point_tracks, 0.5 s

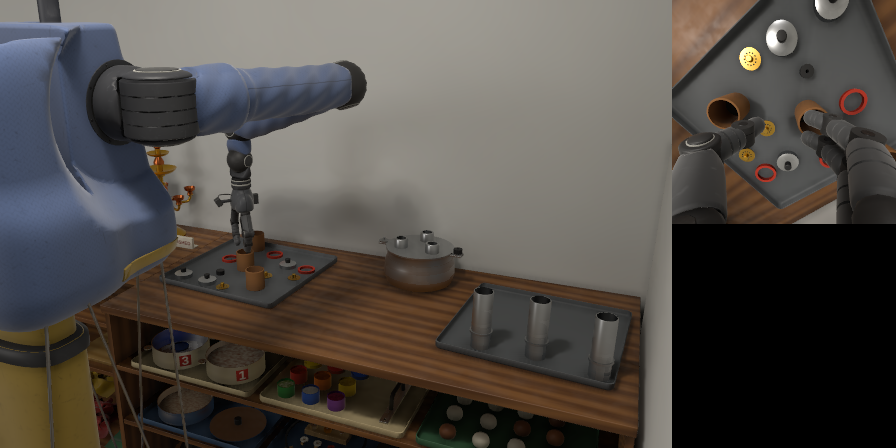R -284 57 2026, 1 94 33, -35 -31 88, 49, tips 0 -37 177, 15 35 178, -15 35 178. Base. Camera 823, -1 -95 -32
0: (241.5, 204.4, 1.987)
1: (246.3, 244.9, 1.996)
2: (241.2, 237.6, 2.057)
3: (0.000, -0.037, 0.177)
4: (0.015, 0.035, 0.178)
5: (-0.015, 0.035, 0.178)
base: (0.000, 0.000, 0.000)

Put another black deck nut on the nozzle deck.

0: (216.6, 220.0, 2.017)
1: (222.9, 259.6, 2.028)
2: (215.3, 252.4, 2.085)
3: (0.000, -0.036, 0.177)
4: (0.015, 0.036, 0.178)
5: (-0.015, 0.036, 0.178)
base: (0.000, 0.000, -0.001)
